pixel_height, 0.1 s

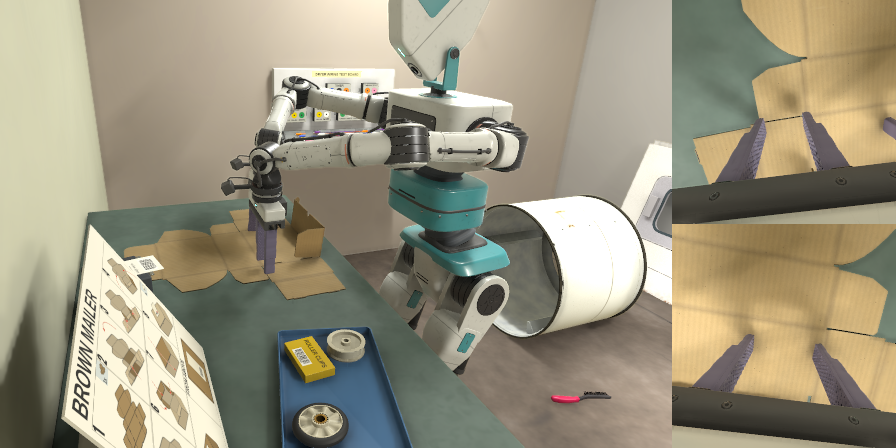R -200 538 1264, -13 99 -6, -42 0 91, 83. L -148 522 1053, -4 100 9, -41 -10 91, 52. Base. Camera 554, 1 37 93, 100 -4 0

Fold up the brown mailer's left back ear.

R256237000499500504501 L257264027498500499530 B500500500
